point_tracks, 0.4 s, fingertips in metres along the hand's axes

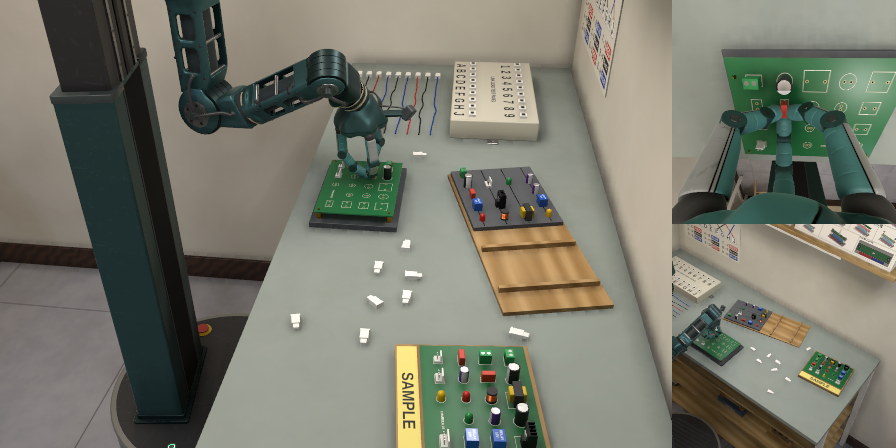R 59 -104 1378, 13 82 56, -63 51 -59, 2, tips 0 -11 151, 10 6 151, -6 3 151. Base. Camera 715, -4 -84 -55
0: (358.6, 113.7, 1.310)
1: (368.8, 166.8, 1.384)
2: (361.8, 172.2, 1.371)
3 thumb: (0.000, -0.011, 0.151)
4 index: (0.010, 0.006, 0.151)
5 middle: (-0.006, 0.003, 0.151)
base: (0.000, 0.000, 0.000)

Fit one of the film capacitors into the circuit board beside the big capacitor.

0: (358.7, 114.2, 1.310)
1: (369.6, 166.6, 1.387)
2: (360.8, 173.3, 1.370)
3 thumb: (0.000, -0.014, 0.152)
4 index: (0.013, 0.007, 0.151)
5 middle: (-0.008, 0.005, 0.151)
